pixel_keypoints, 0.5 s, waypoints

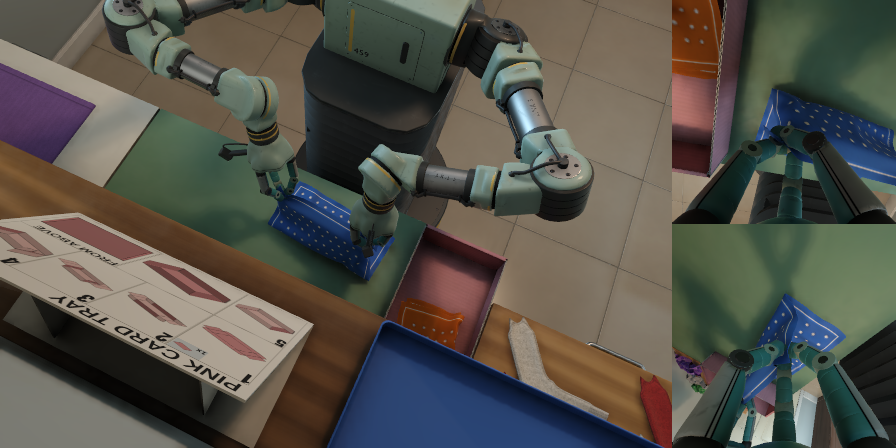R -116 -68 1207, 15 68 72, 54 -66 52, 0, tips 0 -8 148, 4 5 148, -5 3 148. L 63 47 1171, -10 58 81, -94 21 -27, 14, tips 0 -10 141, -19 -7 137, -6 14 142. Base. Camera 1191, 3 -39 -92

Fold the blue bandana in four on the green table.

R435382507438462496456435515t500529480i467478470m534480469 L541477506519533502544525508t500487489i493522485m531501478 B500500500
